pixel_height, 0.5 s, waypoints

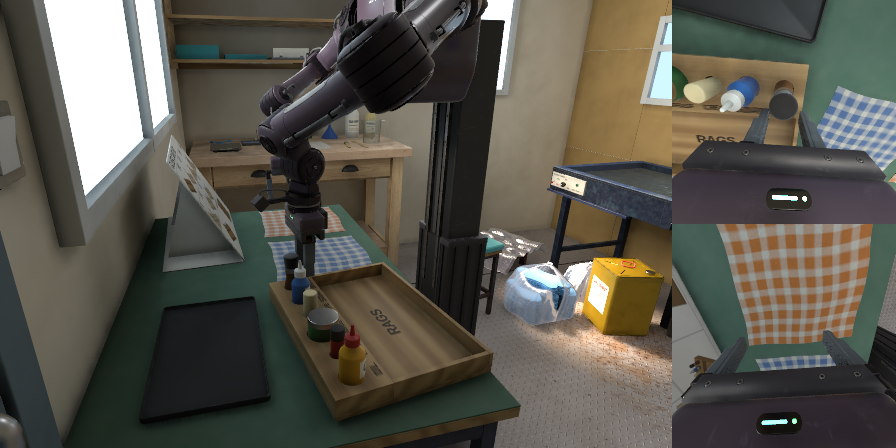R -131 360 1207, 0 100 0, 98 0 21, 110. L -62 377 784, 0 100 0, -37 0 93, 42. Base. Camera 460, 0 35 94, 100 0 0

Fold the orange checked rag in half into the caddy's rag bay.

R291196100500500500447 L313241101500559500509 B500500500
